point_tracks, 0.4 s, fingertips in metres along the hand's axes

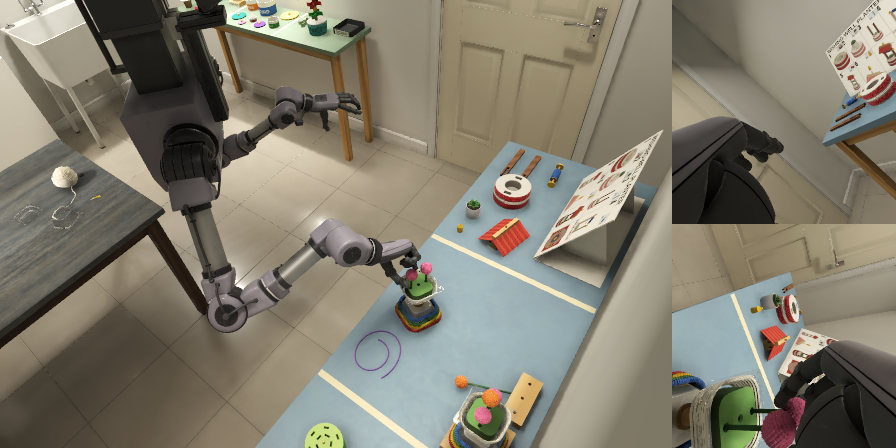R 190 128 1146, 60 73 31, 56 -67 49, 29, tips 15 16 124, 23 76 126, 5 43 73, -11 40 65, -27 38 58. L 27 -375 1620, 57 40 72, -81 41 42, 96, tips 15 22 118, 27 -115 120, 5 -117 119, -17 -116 115, -42 -112 96. Base. Camera 1151, -13 -67 -73
0: (382.7, 239.1, 1.108)
1: (404.9, 280.1, 1.134)
2: (414.0, 266.3, 1.158)
3 thumb: (0.015, 0.016, 0.124)
4 index: (0.023, 0.076, 0.126)
5 middle: (0.005, 0.043, 0.073)
6 ring: (-0.011, 0.040, 0.065)
7 little: (-0.027, 0.038, 0.058)
10: (322.9, 99.0, 1.533)
11: (329.4, 126.8, 1.644)
12: (355.8, 110.7, 1.595)
13 thumb: (0.015, 0.022, 0.118)
14 index: (0.027, -0.115, 0.120)
15 middle: (0.005, -0.117, 0.119)
16 ring: (-0.017, -0.116, 0.115)
17 little: (-0.042, -0.112, 0.096)
base: (0.000, 0.000, 0.000)

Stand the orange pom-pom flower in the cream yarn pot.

0: (378.2, 231.2, 1.095)
1: (400.4, 272.9, 1.122)
2: (410.1, 258.9, 1.145)
5 middle: (0.005, 0.043, 0.074)
6 ring: (-0.011, 0.040, 0.066)
7 little: (-0.027, 0.038, 0.060)
13 thumb: (0.015, 0.023, 0.118)
14 index: (0.027, -0.118, 0.117)
15 middle: (0.005, -0.116, 0.120)
16 ring: (-0.017, -0.116, 0.116)
